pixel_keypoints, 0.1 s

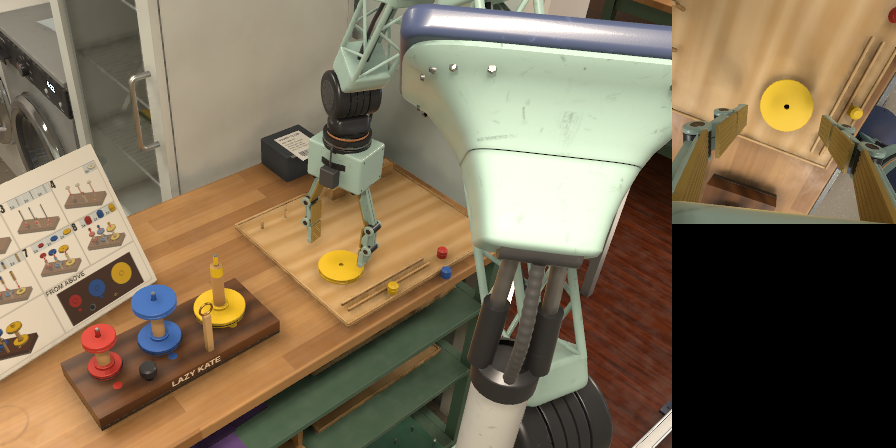R 6 39 1458, -6 80 60, 82 39 -43, 110. Base. Camera 1012, 4 -79 -62

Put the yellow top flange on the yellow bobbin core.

R508455504479509504531546504
